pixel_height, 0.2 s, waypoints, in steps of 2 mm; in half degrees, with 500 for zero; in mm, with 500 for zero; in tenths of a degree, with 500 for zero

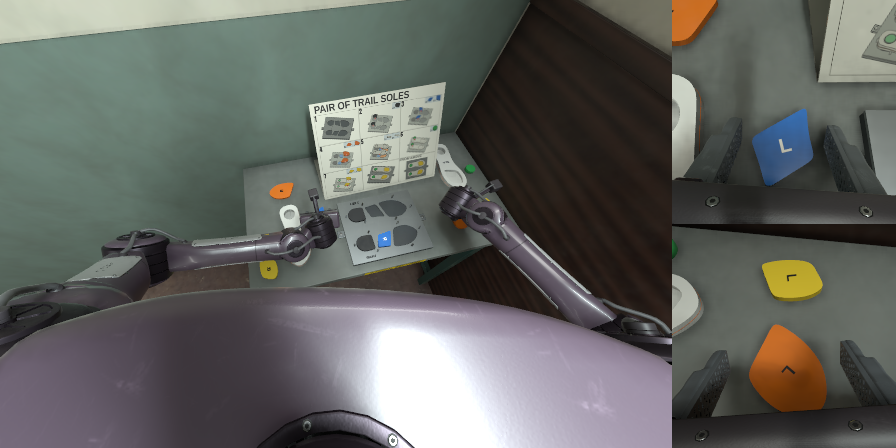R 424 621 362, 61 73 31, 46 0 -89, 87. L -59 654 371, -10 73 67, 99 0 15, 65. Base. Camera 1533, 0 89 45, 100 0 0

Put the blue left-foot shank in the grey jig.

R468210456 L318213439501500500479 B500500500
